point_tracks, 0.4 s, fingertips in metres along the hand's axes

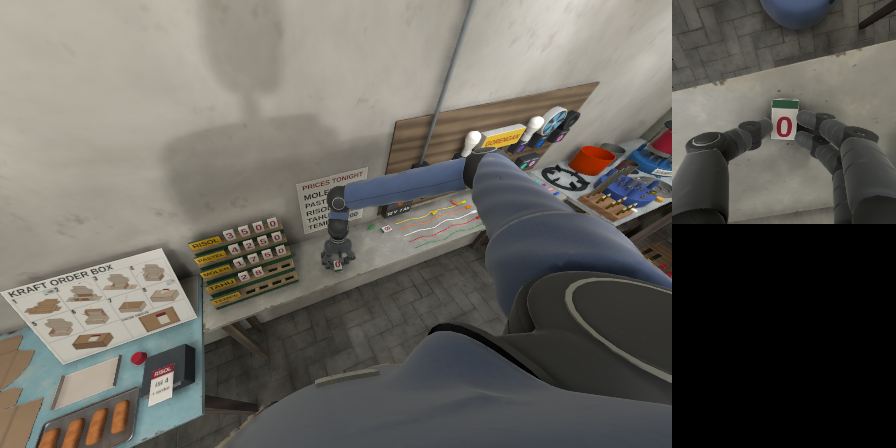R 8 174 993, 0 66 75, -99 7 -7, 29, tips 0 -26 174, 15 25 177, -15 26 177. Base. Head -21 49. Camera 884, 0 -66 -76
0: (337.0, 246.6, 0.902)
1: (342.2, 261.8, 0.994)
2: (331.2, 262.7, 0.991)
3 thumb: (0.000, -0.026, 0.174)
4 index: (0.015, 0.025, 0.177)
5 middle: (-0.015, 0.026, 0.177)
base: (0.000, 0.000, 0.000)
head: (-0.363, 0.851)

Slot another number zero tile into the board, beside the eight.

0: (337.1, 245.8, 0.896)
1: (340.5, 261.3, 0.988)
2: (332.9, 262.0, 0.985)
3 thumb: (0.000, -0.014, 0.171)
4 index: (0.015, 0.016, 0.175)
5 middle: (-0.015, 0.016, 0.175)
